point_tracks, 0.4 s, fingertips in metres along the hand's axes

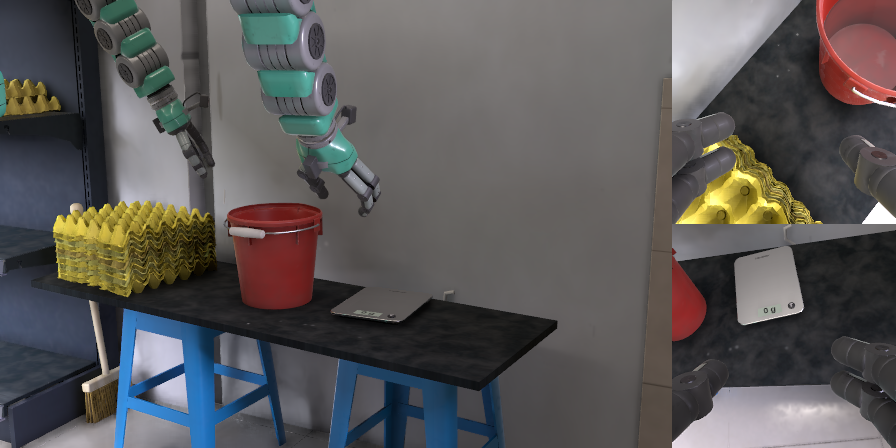R 14 -42 1327, 27 59 77, 84 24 -48, 63, tips 0 -43 146, 12 37 147, -12 37 147. L -277 -121 1777, 47 84 27, 6 27 -96, 64, tips 0 43 146, 12 -38 147, -12 -38 147. Camera 897, -1 -98 -21
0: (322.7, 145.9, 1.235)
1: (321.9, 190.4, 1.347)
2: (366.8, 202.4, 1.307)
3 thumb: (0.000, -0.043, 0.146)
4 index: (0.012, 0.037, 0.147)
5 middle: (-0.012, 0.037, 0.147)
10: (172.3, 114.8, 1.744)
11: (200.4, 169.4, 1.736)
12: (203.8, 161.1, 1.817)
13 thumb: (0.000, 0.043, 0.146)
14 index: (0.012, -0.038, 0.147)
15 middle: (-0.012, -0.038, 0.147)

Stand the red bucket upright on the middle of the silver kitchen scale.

0: (310.8, 144.2, 1.316)
1: (312.6, 189.4, 1.422)
2: (347.1, 198.3, 1.391)
3 thumb: (0.000, -0.038, 0.146)
4 index: (0.012, 0.034, 0.147)
5 middle: (-0.012, 0.034, 0.147)
10: (178.1, 120.3, 1.703)
11: (206.1, 176.1, 1.710)
12: (199.5, 172.1, 1.771)
13 thumb: (0.000, 0.038, 0.146)
14 index: (0.012, -0.034, 0.147)
15 middle: (-0.012, -0.034, 0.147)
